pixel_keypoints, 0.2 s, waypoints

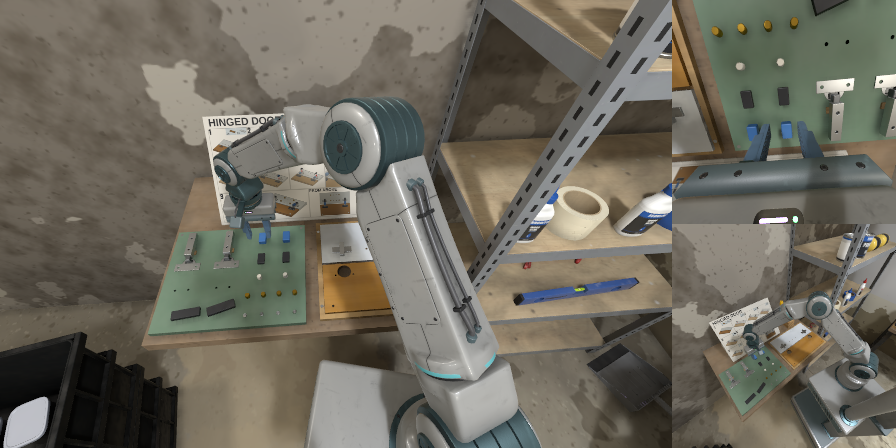R -198 23 785, 0 64 77, -100 6 -4, 38. Base. Camera 687, 0 -64 -77

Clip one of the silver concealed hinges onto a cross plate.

R375467518401514516378516516 B500500500
